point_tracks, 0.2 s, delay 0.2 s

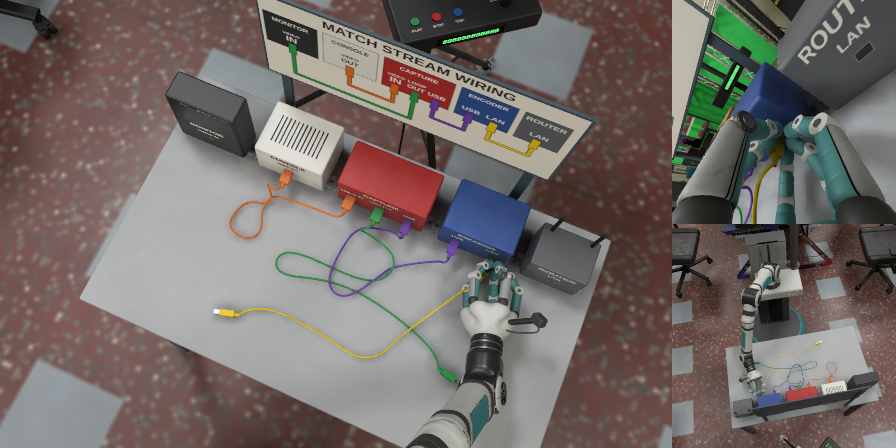R 308 89 1392, 19 -83 52, -35 43 83, 13, tips 0 -15 143, 13 -4 142, 6 9 142, -7 16 144, -13 -8 143. Base. Camera 1403, 0 -30 -95
0: (487.3, 324.4, 1.330)
1: (496.9, 265.5, 1.378)
2: (488.0, 271.8, 1.405)
3: (0.000, -0.015, 0.143)
4: (0.013, -0.004, 0.142)
5: (0.006, 0.009, 0.142)
6: (-0.007, 0.016, 0.144)
7: (-0.013, -0.008, 0.143)
base: (0.000, 0.000, 0.000)

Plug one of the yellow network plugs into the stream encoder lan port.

0: (487.2, 324.3, 1.330)
1: (496.3, 265.8, 1.380)
2: (488.4, 271.4, 1.404)
3: (0.000, -0.018, 0.144)
4: (0.016, -0.005, 0.143)
5: (0.007, 0.012, 0.143)
6: (-0.009, 0.012, 0.143)
7: (-0.014, -0.004, 0.143)
